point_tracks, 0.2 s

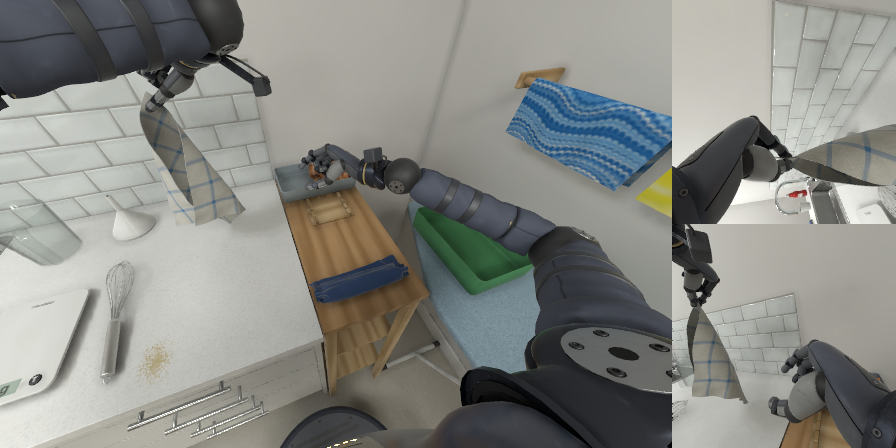R -70 -117 562, -85 40 34, -30 -91 29, 26, tips 15 18 124, 15 75 126, 6 44 74, -10 40 66, -22 39 60. L -325 -215 420, -74 58 34, 36 77 -53, 0, tips 13 -41 125, 17 -51 126, 6 -45 63, -10 -43 56, -22 -42 51. Base. Head -20 46. Camera 1442, 0 -70 -72
0: (349.8, 148.8, 0.521)
1: (308.5, 182.3, 0.556)
2: (303.4, 166.1, 0.569)
3: (0.015, 0.018, 0.124)
4: (0.015, 0.075, 0.126)
5: (0.006, 0.044, 0.074)
6: (-0.010, 0.040, 0.066)
7: (-0.022, 0.039, 0.060)
10: (188.7, 46.6, 0.380)
11: (152.7, 105.5, 0.415)
12: (153.2, 100.0, 0.426)
13: (0.013, -0.041, 0.125)
14: (0.017, -0.051, 0.126)
15: (0.006, -0.045, 0.063)
16: (-0.010, -0.043, 0.056)
17: (-0.022, -0.042, 0.051)
base: (0.000, 0.000, 0.000)
head: (-0.350, 0.797)

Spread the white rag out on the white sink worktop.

0: (350.0, 148.8, 0.521)
1: (308.7, 182.4, 0.555)
2: (303.5, 166.0, 0.569)
3: (0.014, 0.018, 0.125)
6: (-0.010, 0.040, 0.065)
7: (-0.021, 0.039, 0.060)
10: (197.9, 54.8, 0.387)
11: (154.5, 105.1, 0.418)
12: (156.4, 99.7, 0.429)
13: (0.018, -0.066, 0.114)
14: (0.021, -0.026, 0.114)
17: (-0.021, -0.041, 0.051)
